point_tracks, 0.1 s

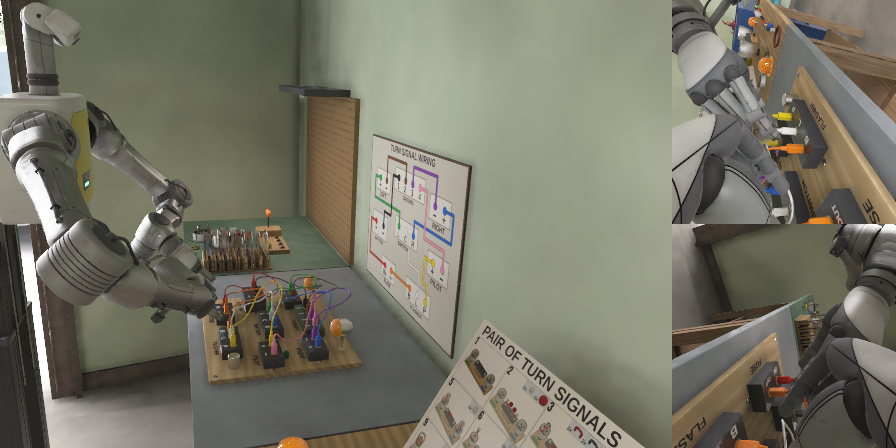R -302 219 1338, 53 62 58, -50 -33 80, 20, tips 15 26 134, 16 77 135, 7 46 75, -11 45 68. L -338 186 1449, 61 68 42, -39 -21 90, 19, tips 15 -26 134, 16 -76 135, 7 -47 74, -11 -43 68. Base. Camera 680, 3 -96 -27
0: (180.2, 284.1, 1.268)
1: (216.3, 314.4, 1.322)
2: (211.3, 307.2, 1.354)
3: (0.015, 0.026, 0.134)
4: (0.016, 0.077, 0.135)
5: (0.007, 0.046, 0.075)
6: (-0.011, 0.045, 0.068)
10: (177.4, 263.4, 1.398)
11: (208.6, 289.7, 1.466)
12: (211.2, 294.4, 1.431)
13: (0.015, -0.026, 0.134)
14: (0.016, -0.076, 0.135)
15: (0.007, -0.047, 0.074)
16: (-0.011, -0.043, 0.068)
base: (0.000, 0.000, 0.000)

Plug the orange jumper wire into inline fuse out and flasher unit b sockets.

0: (175.8, 280.1, 1.260)
1: (212.2, 311.1, 1.313)
2: (207.1, 303.7, 1.346)
3: (0.014, 0.025, 0.134)
4: (0.017, 0.076, 0.135)
5: (0.007, 0.047, 0.079)
6: (-0.011, 0.044, 0.070)
10: (173.1, 259.9, 1.390)
11: (204.5, 286.3, 1.459)
12: (207.2, 291.1, 1.423)
13: (0.014, -0.025, 0.134)
14: (0.016, -0.077, 0.135)
15: (0.007, -0.047, 0.076)
16: (-0.011, -0.044, 0.071)
